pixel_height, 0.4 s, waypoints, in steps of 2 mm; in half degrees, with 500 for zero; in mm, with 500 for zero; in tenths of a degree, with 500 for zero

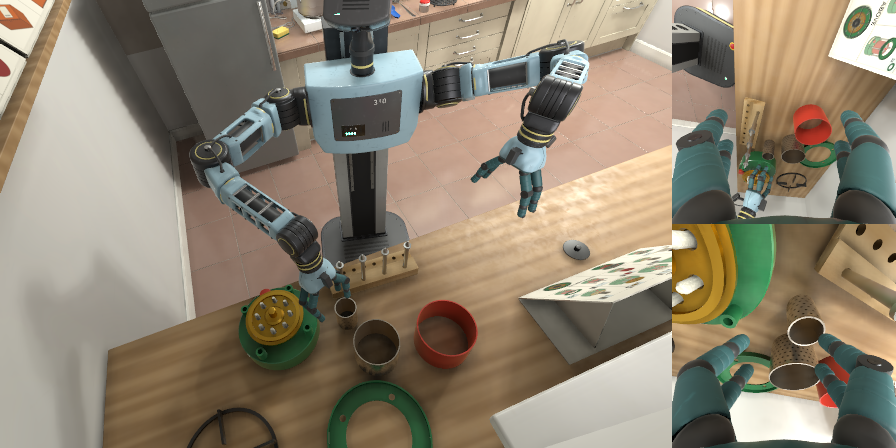R -86 787 386, 21 95 -22, 72 0 69, 70, tips 19 -43 131, 19 43 131, -19 43 131, -19 -43 131. L 327 600 548, -17 98 -11, 53 0 -85, 112, tips 19 66 131, 19 -66 131, -19 -66 131, -19 66 131. Base. Camera 1650, -7 78 62, 100 9 0

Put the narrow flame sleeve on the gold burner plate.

R343301415504498505501t500500500i500500500r500500500 L502191525500500500500 B500500500
